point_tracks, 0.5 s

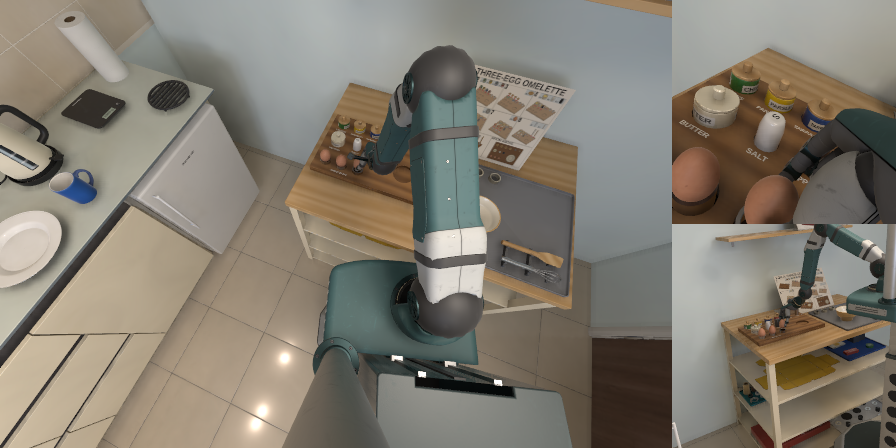R 91 -234 952, -35 24 90, 34 -87 36, 24, tips 15 18 124, 15 68 125, 7 45 63. Base. Camera 1727, 0 -39 -92
0: (374.6, 144.5, 0.844)
1: (357.2, 165.7, 0.944)
2: (360.7, 156.7, 0.960)
3: (0.015, 0.018, 0.124)
4: (0.015, 0.068, 0.125)
5: (0.007, 0.045, 0.063)
base: (0.000, 0.000, 0.000)

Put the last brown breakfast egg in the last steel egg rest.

0: (374.0, 146.9, 0.856)
1: (357.1, 165.8, 0.959)
2: (359.5, 160.0, 0.969)
3: (0.015, 0.029, 0.122)
4: (0.016, 0.057, 0.122)
